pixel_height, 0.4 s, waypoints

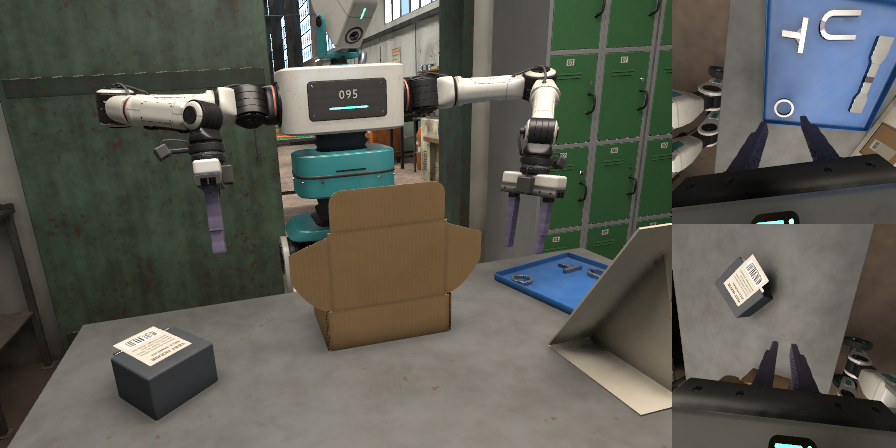R -249 278 844, 6 96 -26, -20 27 94, 22. L 415 364 991, -14 98 -11, 64 0 -77, 60. Base. Camera 460, -2 28 96, 100 6 0

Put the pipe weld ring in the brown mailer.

R218246182 L522262053500500500506 B500500500
